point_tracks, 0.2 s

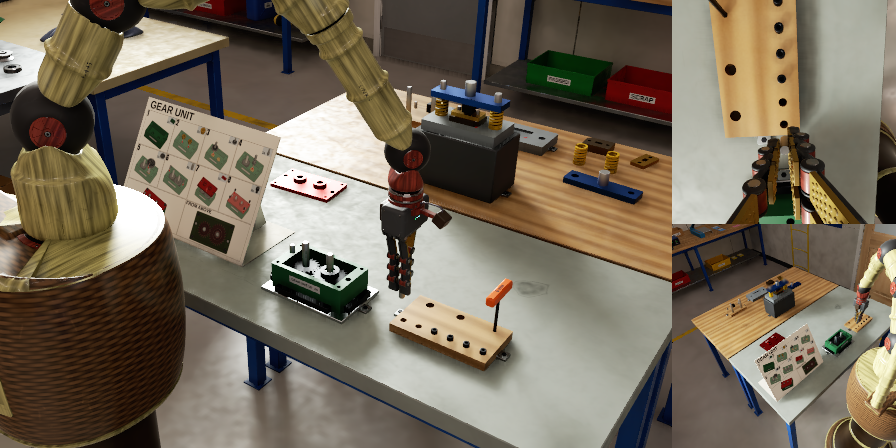R 130 111 1554, 1 87 49, -59 40 -70, 9. Base. Camera 981, 0 -87 -50
0: (403.7, 226.4, 1.495)
1: (405.7, 276.7, 1.564)
2: (397.8, 283.4, 1.544)
base: (0.000, 0.000, 0.000)

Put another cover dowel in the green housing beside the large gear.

0: (378.9, 212.9, 1.517)
1: (380.2, 264.1, 1.583)
2: (374.5, 268.6, 1.569)
